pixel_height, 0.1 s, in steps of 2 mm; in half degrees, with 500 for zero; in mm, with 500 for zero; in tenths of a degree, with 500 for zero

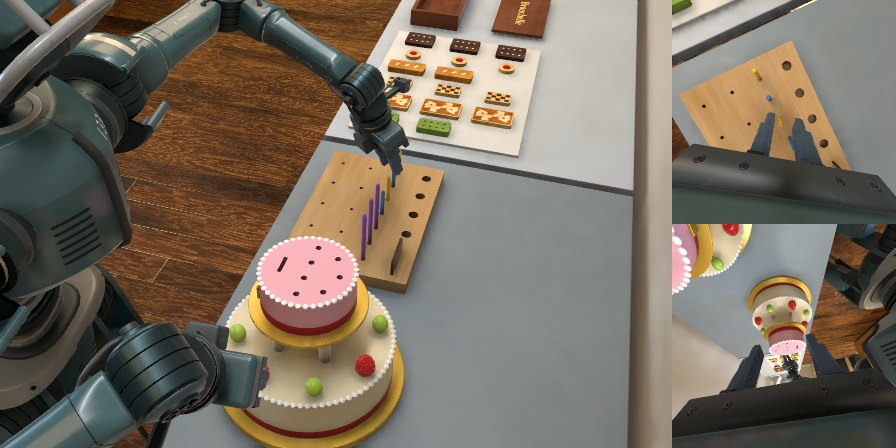R -112 630 486, 12 79 60, -98 0 20, 60. L 107 857 1161, 29 93 20, 56 0 -83, 26. Base. Camera 1822, 0 66 75, 100 0 0

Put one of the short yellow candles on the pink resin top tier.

R226372596500500500500 L389167477 B500500500
